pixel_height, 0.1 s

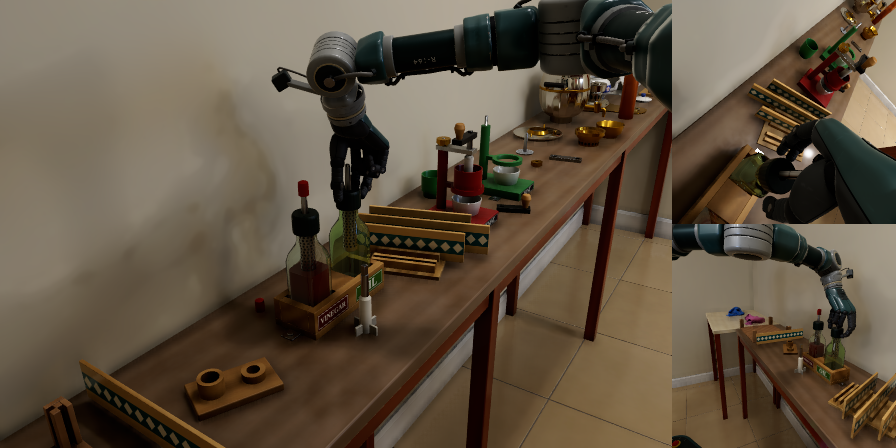R 7 345 899, -12 97 -20, 49 23 84, 50, tips 15 14 125, 24 79 125, 6 79 125, -10 41 66, -21 39 59. Base. Camera 533, -2 41 91, 100 4 0

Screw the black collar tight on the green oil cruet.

R347191188500441501500t500500500i500500500r500500500l500500500 B500500500
